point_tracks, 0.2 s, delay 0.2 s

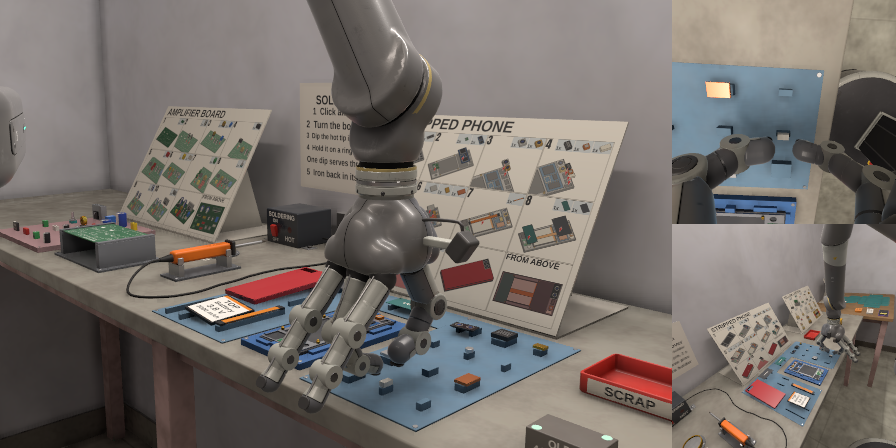R 51 144 726, 1 98 18, -73 13 -67, 16, tips 0 -21 158, 30 125 157, 0 19 160, -30 125 157. Base. Camera 308, 0 -98 -19
0: (385.0, 249.3, 0.705)
1: (396.6, 359.7, 0.739)
2: (372.1, 369.1, 0.714)
3: (0.000, -0.021, 0.158)
4: (0.030, 0.125, 0.157)
5: (0.000, 0.019, 0.160)
6: (-0.030, 0.125, 0.157)
base: (0.000, 0.000, 0.000)

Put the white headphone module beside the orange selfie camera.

0: (384.9, 262.3, 0.706)
1: (394.1, 371.9, 0.740)
2: (372.3, 380.7, 0.718)
3: (0.000, -0.019, 0.158)
4: (0.030, 0.126, 0.157)
5: (0.000, 0.017, 0.160)
6: (-0.030, 0.124, 0.157)
